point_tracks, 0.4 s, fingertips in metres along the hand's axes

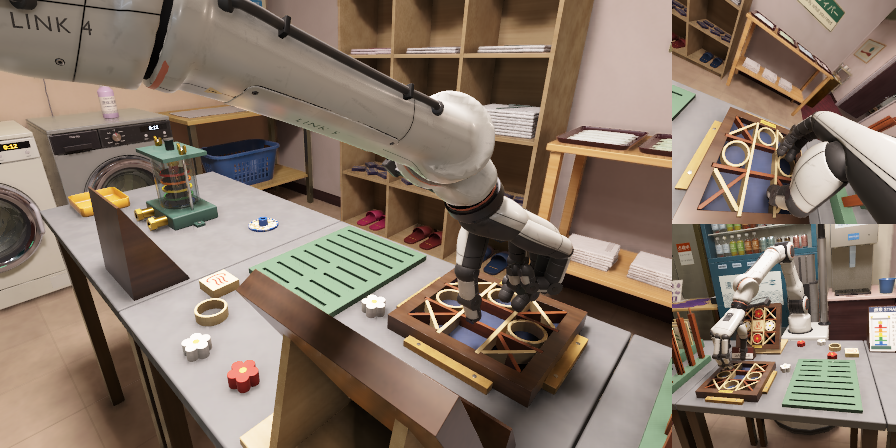R 231 114 579, 5 91 41, 90 -21 37, 53, tips 21 29 177, 34 103 178, 9 104 178, -14 57 93, -30 55 85. Base. Camera 416, -2 -92 -40
0: (503.6, 226.9, 0.530)
1: (473.5, 308.5, 0.566)
2: (511.5, 294.2, 0.593)
3 thumb: (0.021, 0.029, 0.177)
4 index: (0.034, 0.103, 0.178)
5 middle: (0.009, 0.104, 0.178)
6 ring: (-0.014, 0.057, 0.093)
7 little: (-0.030, 0.055, 0.085)
base: (0.000, 0.000, 0.000)

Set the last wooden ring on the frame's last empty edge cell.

0: (425.6, 223.0, 0.548)
1: (399.7, 303.3, 0.581)
2: (441.4, 288.1, 0.613)
3 thumb: (0.021, 0.026, 0.177)
4 index: (0.034, 0.106, 0.178)
5 middle: (0.009, 0.107, 0.178)
